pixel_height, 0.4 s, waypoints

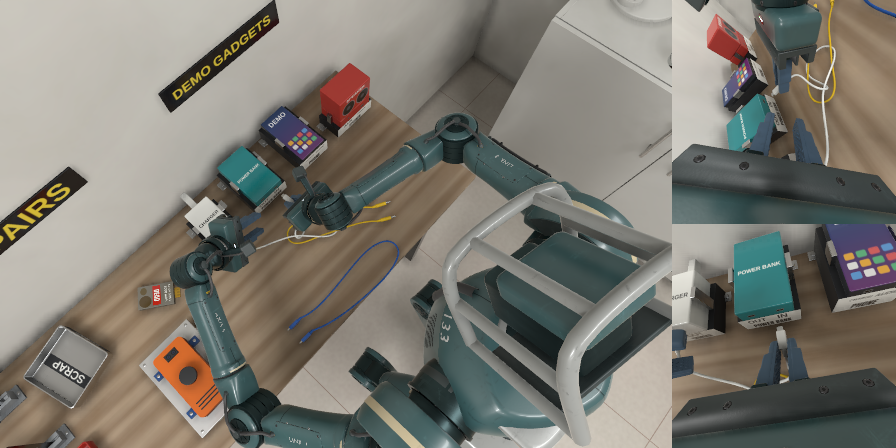R -132 999 417, -50 76 42, 66 2 76, 11. L -207 953 346, 43 62 66, 8 70 -71, 27. Base. Camera 1053, -3 94 34, 100 3 0

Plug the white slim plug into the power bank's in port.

R287197054503502499489 L255223101 B500500500
